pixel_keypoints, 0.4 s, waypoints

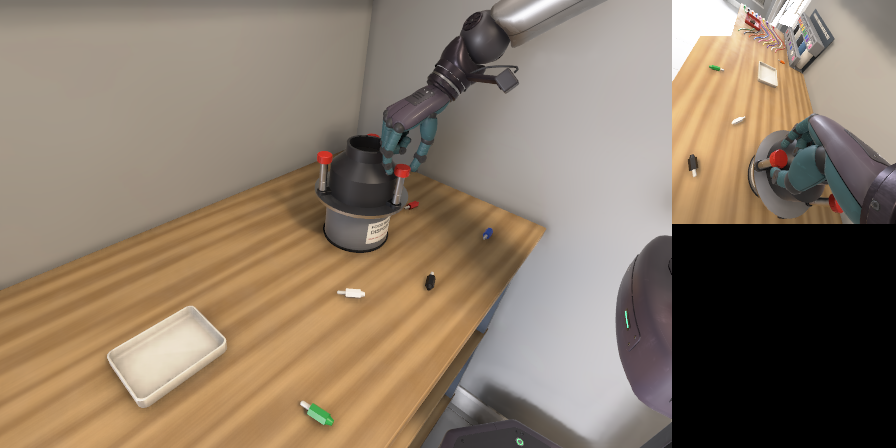R 117 -103 650, -9 81 59, -93 15 -34, 20, tips 15 22 124, 15 72 125, 6 44 74, -10 40 66, -22 39 60. Base. Camera 483, 8 -81 -58

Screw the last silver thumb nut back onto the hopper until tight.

R579312505569406519562420488t500500500i500500500m500500500r500500499l501500500 B500500500
